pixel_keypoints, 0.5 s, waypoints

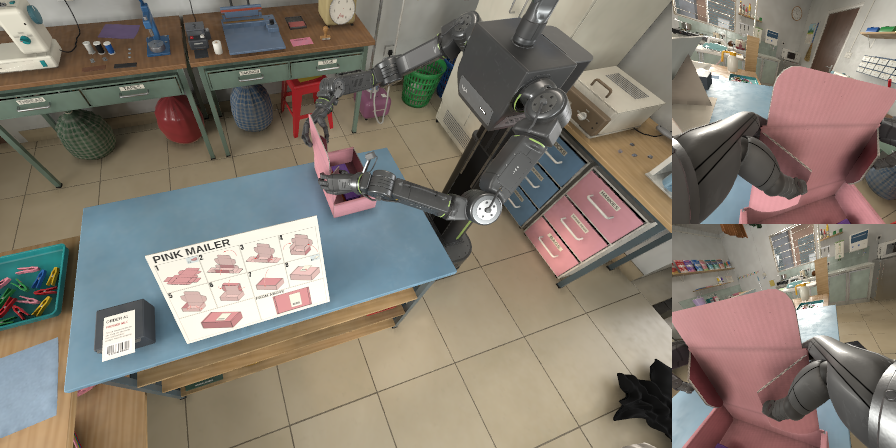R -62 -283 1090, 23 97 8, -95 24 -21, 43, tips 13 10 105, 17 66 106, 4 65 105, -10 66 102, -23 67 92. L -15 -160 1013, -28 -36 89, 95 -24 21, 47, tips 13 -6 105, 18 -66 105, 3 -66 106, -10 -66 102, -23 -67 92. Base. Camera 1777, 6 -54 -84

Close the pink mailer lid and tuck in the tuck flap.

R472317499487368498472372500t501501500i500500500m500499499r500500500l500500500 L507440484504423485487429486t501499499i500500500m500500500r500500500l500500500 B500500500
